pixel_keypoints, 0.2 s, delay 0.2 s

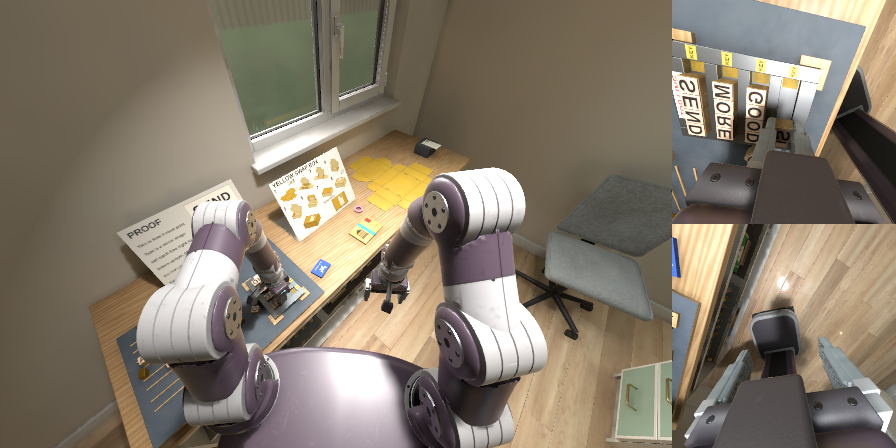R 147 227 700, 0 67 74, 100 6 -5, 94. L -202 263 814, 0 68 74, 71 52 -48, 24. Base. Camera 851, 0 -67 -74

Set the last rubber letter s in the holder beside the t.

R552579500528605500564609500 L437583502446611505441602498 B500500500
